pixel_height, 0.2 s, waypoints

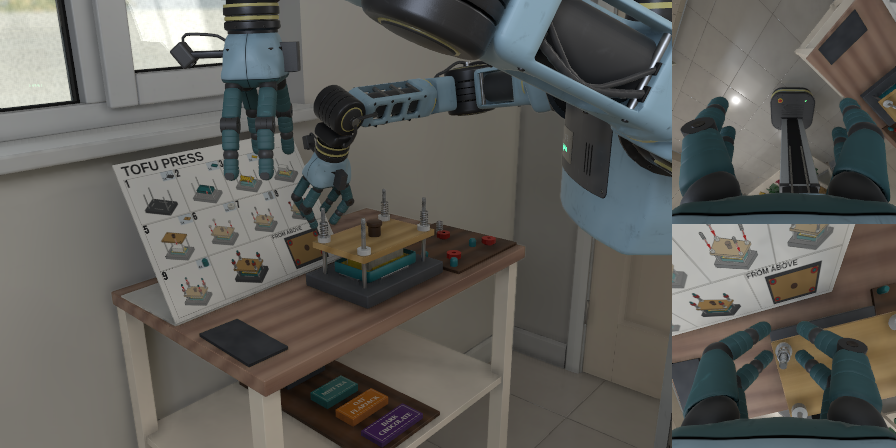R -43 346 1134, -20 92 33, 85 0 52, 26, tips 19 -21 131, 19 21 131, -19 21 131, -19 -21 131. L -89 142 705, 0 100 0, 10 0 99, 112, tips 19 66 131, 19 -66 131, -19 -66 131, -19 66 131. Base. Camera 489, -1 31 95, 100 3 0

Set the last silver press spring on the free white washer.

R319194180500500500502t500499500i500501500m500501500r500500500 L261154347 B500500500
